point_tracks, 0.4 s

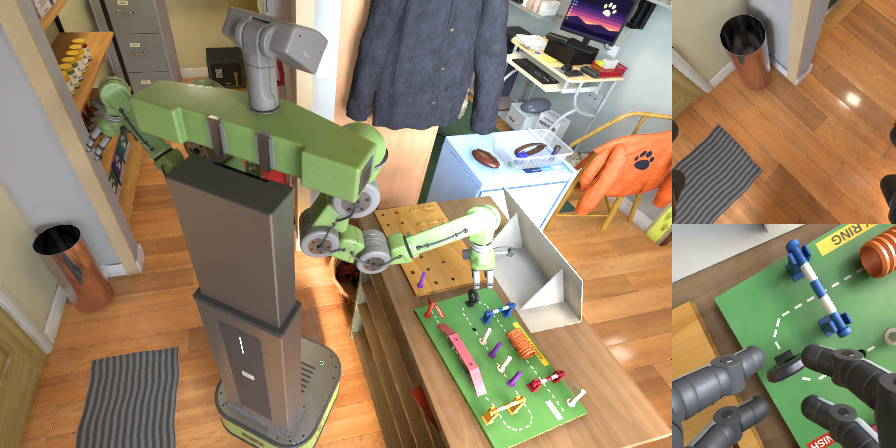R 448 171 1211, 24 73 65, -15 68 -71, 21, tips 18 -19 146, 18 19 146, -18 19 146, -18 -18 147. L -745 -271 1318, -46 40 79, 56 -56 61, 126, tips 18 74 147, 18 -74 147, -18 -74 147, -18 74 147. Base. Camera 1093, 6 -71 -70
0: (480.7, 252.3, 1.134)
1: (479.8, 273.5, 1.226)
2: (481.3, 284.0, 1.197)
3: (0.018, -0.019, 0.146)
4: (0.018, 0.019, 0.146)
5: (-0.018, 0.019, 0.146)
6: (-0.018, -0.018, 0.147)
10: (113.5, 120.2, 1.224)
11: (131.8, 133.0, 1.363)
12: (92.3, 151.8, 1.274)
13: (0.018, 0.074, 0.147)
14: (0.018, -0.074, 0.147)
15: (-0.018, -0.074, 0.147)
16: (-0.018, 0.074, 0.147)
base: (0.000, 0.000, 0.000)

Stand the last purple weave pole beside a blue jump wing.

0: (484.6, 248.4, 1.156)
1: (482.2, 266.2, 1.256)
2: (487.6, 276.4, 1.227)
4: (0.018, 0.018, 0.146)
10: (113.8, 120.2, 1.224)
11: (132.1, 132.9, 1.363)
12: (92.6, 151.7, 1.273)
